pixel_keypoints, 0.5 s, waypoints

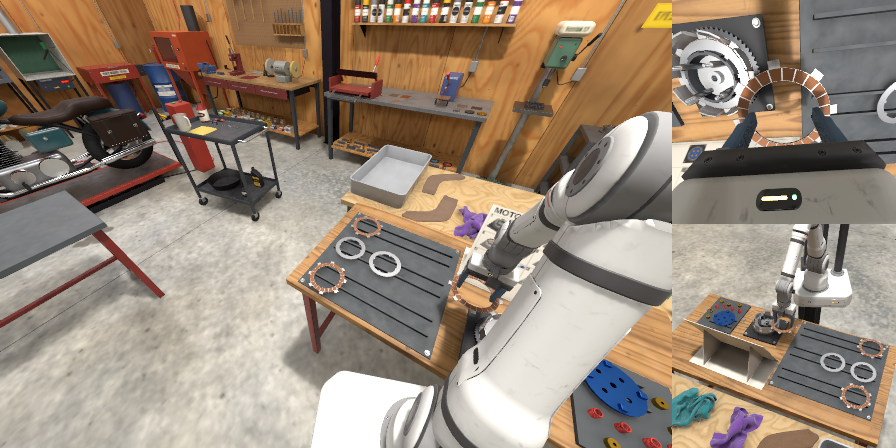R 419 198 670, 0 74 68, -84 -36 39, 80. Base. Camera 1584, 0 -74 -68

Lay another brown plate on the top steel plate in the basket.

R706609380703663384656627403 B500500500
